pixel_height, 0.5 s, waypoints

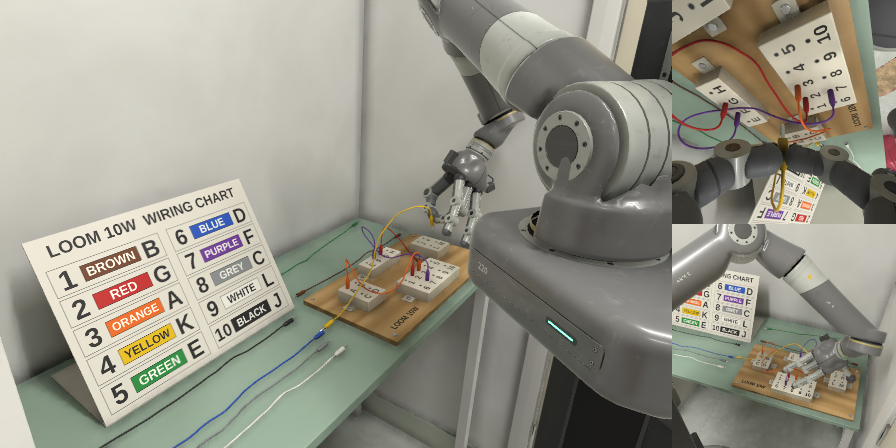R 229 410 1019, -53 81 -25, 38 -4 -93, 1, tips 0 -14 158, 30 94 176, 0 11 161, -30 94 177. Base. Camera 562, 0 38 92, 100 -1 0

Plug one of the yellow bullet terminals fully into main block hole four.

R428243095496517523499t500511493i500500500m500483490r500500500 B500500500
